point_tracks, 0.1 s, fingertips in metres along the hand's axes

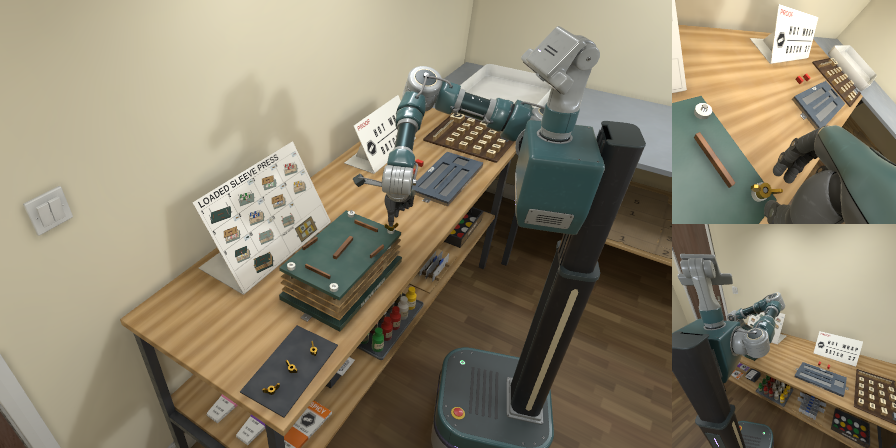R 163 -20 1468, 0 79 62, 22 -60 77, 26, tips 15 26 125, 23 67 125, 6 67 125, -10 41 65, -21 40 59. Base. Camera 1062, 0 -79 -61
0: (394.3, 181.1, 1.394)
1: (390.3, 220.7, 1.450)
2: (392.5, 211.3, 1.485)
3 thumb: (0.015, 0.026, 0.125)
4 index: (0.023, 0.067, 0.125)
5 middle: (0.006, 0.067, 0.125)
6 ring: (-0.010, 0.041, 0.065)
7 little: (-0.021, 0.040, 0.059)
base: (0.000, 0.000, 0.000)

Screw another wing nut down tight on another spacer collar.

0: (399.1, 183.3, 1.368)
1: (394.0, 223.4, 1.425)
2: (398.1, 214.1, 1.459)
4 index: (0.023, 0.066, 0.125)
5 middle: (0.007, 0.067, 0.125)
